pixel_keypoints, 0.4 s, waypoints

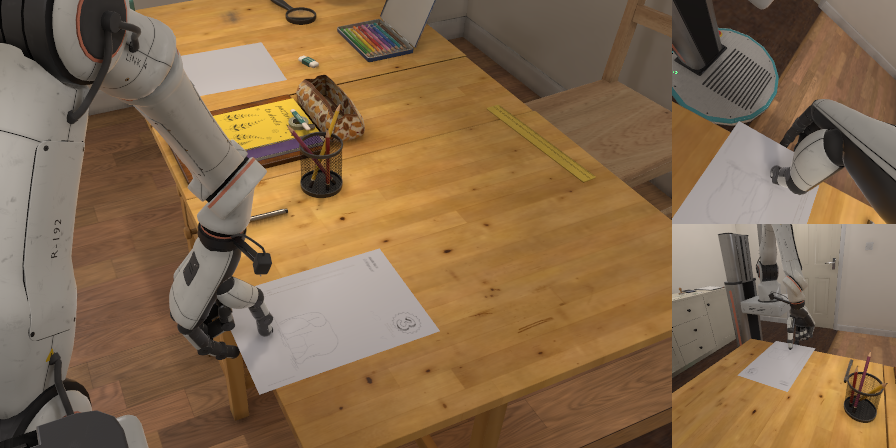R -138 176 1128, 42 58 70, -84 54 5, 22, tips 19 35 176, 22 95 178, 9 62 106, -14 57 94, -30 56 85. Camera 864, 0 -77 -64

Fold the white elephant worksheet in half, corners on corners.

R366604510419663502398679505t502499500i500492500m500500500r499500500l500500501
